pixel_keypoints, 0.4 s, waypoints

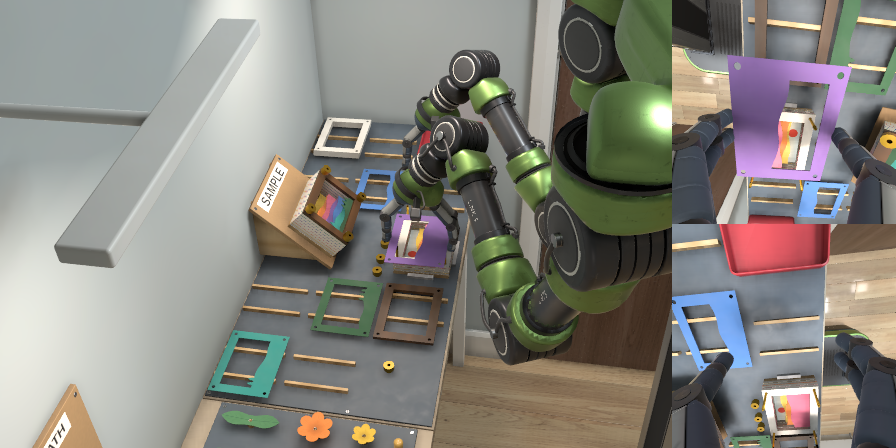R 212 -128 1755, 8 77 64, 97 9 -22, 112, tips 0 -66 145, 12 64 147, -12 64 147. L 155 25 1568, 8 77 64, -97 -9 22, 104, tips 0 61 146, 12 -61 147, -12 -60 147. Base. Camera 1128, -8 -77 -63

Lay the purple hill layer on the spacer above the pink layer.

R600334500568404500634411500t500500500i500500500m500500500 L587422533559493530616501532t500495501i500504501m500504501 B500500500
